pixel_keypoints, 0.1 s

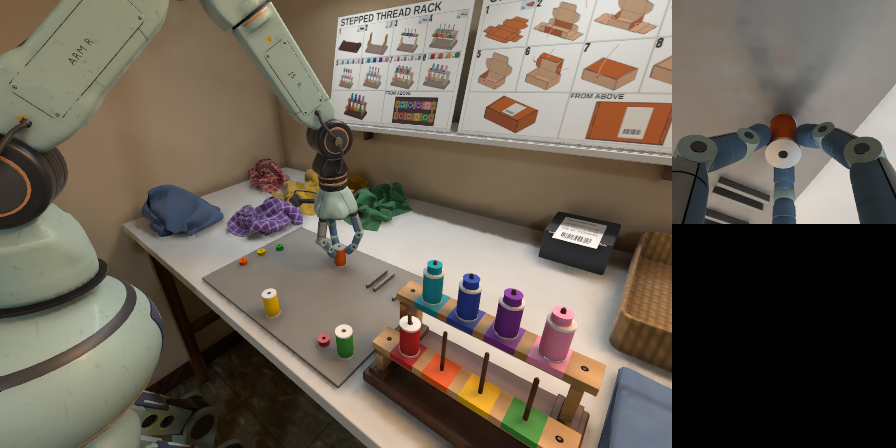R 7 54 755, 8 88 46, 69 -38 62, 24, tips 0 -21 147, 17 9 148, -18 11 147. Base. Camera 1228, -8 -89 -46

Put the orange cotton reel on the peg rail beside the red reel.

R498454486497531493506523482t500504498i494497496m505497497 B500500500
